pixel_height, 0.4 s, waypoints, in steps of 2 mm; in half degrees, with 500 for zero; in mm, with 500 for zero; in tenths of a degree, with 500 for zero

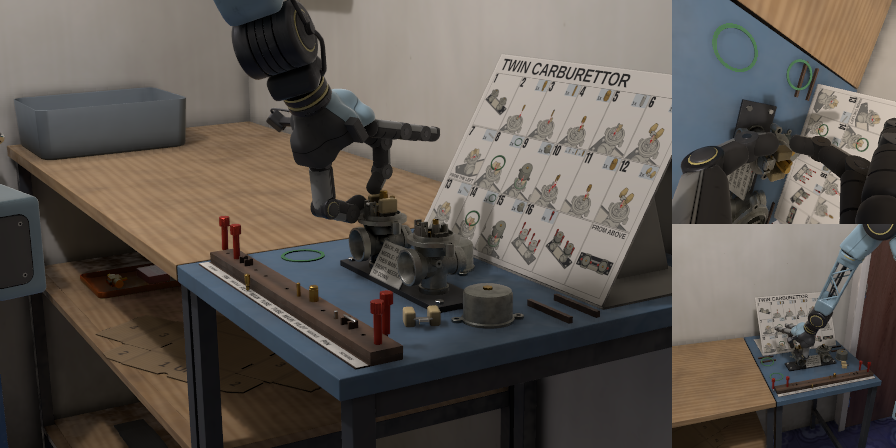R 36 336 1490, 41 82 40, 59 -57 57, 12, tips 0 -19 157, 30 125 157, 0 17 160, -30 125 157. Base. Camera 1232, -1 24 97, 100 3 0

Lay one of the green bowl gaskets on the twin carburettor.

R365183458481506507528t500484501i500500500m500516500r500500500 B499500500
